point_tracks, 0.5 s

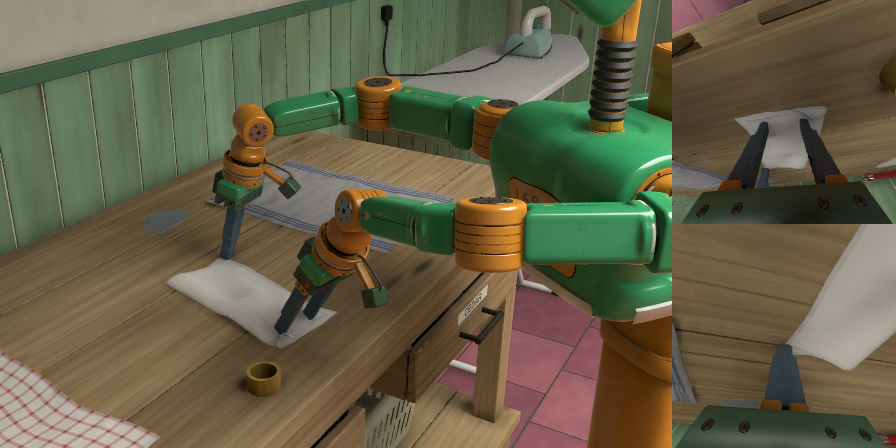R -178 44 1327, -23 85 48, -43 35 -83, 0. L -54 131 1129, -38 65 66, -68 29 -68, 45. Camera 1451, 0 -91 -41
0: (239.5, 186.2, 1.270)
1: (230.2, 247.3, 1.335)
2: (223.6, 251.8, 1.319)
10: (328.2, 264.0, 1.050)
11: (279.4, 325.5, 1.107)
12: (312.5, 308.2, 1.151)

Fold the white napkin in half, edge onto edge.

0: (235.6, 186.9, 1.273)
1: (226.1, 247.5, 1.338)
2: (219.6, 252.1, 1.322)
10: (327.8, 264.8, 1.052)
11: (279.9, 326.3, 1.109)
12: (311.5, 310.0, 1.151)
